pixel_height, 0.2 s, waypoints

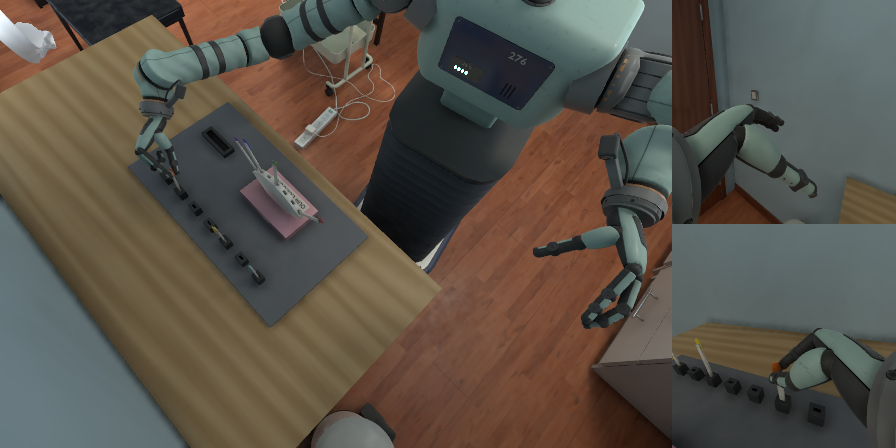R -296 724 414, 50 65 -58, -72 -7 -69, 0, tips 13 31 105, 14 45 106, 5 34 57. L 313 435 115, -76 54 -36, -19 35 92, 81, tips 13 10 103, 18 -89 104, 3 -89 105. Base. Camera 829, 7 92 39, 100 -8 0

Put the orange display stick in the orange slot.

R167164132500499499500t501508498i501492497m500500500 L564282394 B500501500
